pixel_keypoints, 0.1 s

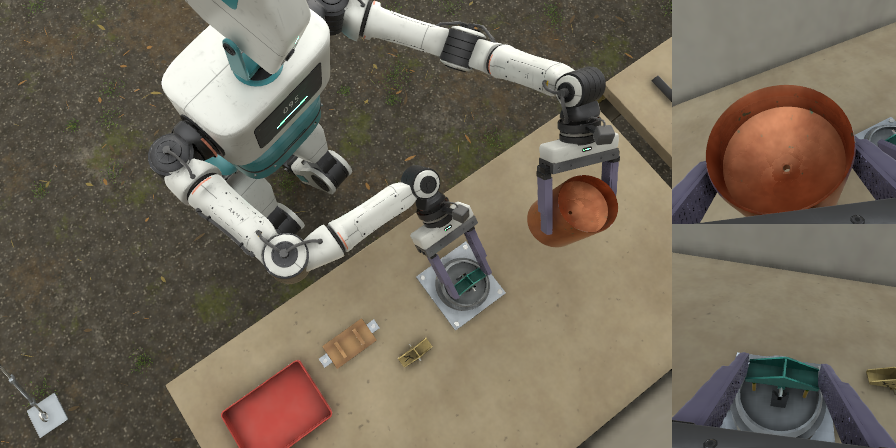R 291 123 1000, 48 80 36, -82 56 -14, 80. L 477 -10 909, 20 89 42, -97 24 -7, 115. Base. Camera 1927, 0 -24 -97

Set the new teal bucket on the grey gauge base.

R609517502647563502613600503 L739405498709502499766480498 B500500500
